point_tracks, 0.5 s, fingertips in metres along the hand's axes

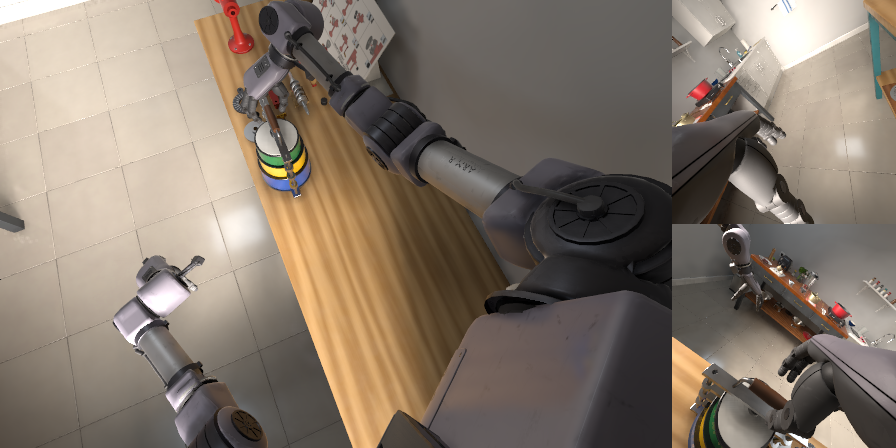R -163 -275 812, -3 34 94, -91 38 -16, 47, tips 15 15 124, 23 78 125, 5 78 125, -11 40 65, -27 38 58. L -412 132 852, 0 33 94, 84 51 -18, 96, tips 15 12 123, 26 -105 124, 5 -106 125, -16 -106 122, -40 -102 103. Base. Camera 971, 0 -33 -94
0: (259.2, 73.6, 0.699)
1: (281.4, 106.4, 0.818)
2: (255.5, 115.3, 0.807)
3 thumb: (0.015, 0.015, 0.124)
4 index: (0.023, 0.078, 0.125)
5 middle: (0.005, 0.078, 0.125)
6 ring: (-0.011, 0.040, 0.065)
7 little: (-0.027, 0.038, 0.058)
10: (150.7, 264.0, 0.739)
11: (192.2, 286.4, 0.842)
12: (158.3, 262.1, 0.863)
13 thumb: (0.015, 0.012, 0.123)
14 index: (0.026, -0.105, 0.124)
15 middle: (0.005, -0.106, 0.125)
16 ring: (-0.016, -0.106, 0.122)
17 little: (-0.040, -0.102, 0.103)
base: (0.000, 0.000, 0.000)

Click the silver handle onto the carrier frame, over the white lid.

0: (250.8, 43.0, 0.628)
1: (279.4, 82.8, 0.748)
2: (244.7, 94.3, 0.735)
3 thumb: (0.015, 0.008, 0.124)
4 index: (0.024, 0.085, 0.125)
5 middle: (0.005, 0.086, 0.125)
6 ring: (-0.011, 0.040, 0.066)
7 little: (-0.027, 0.038, 0.059)
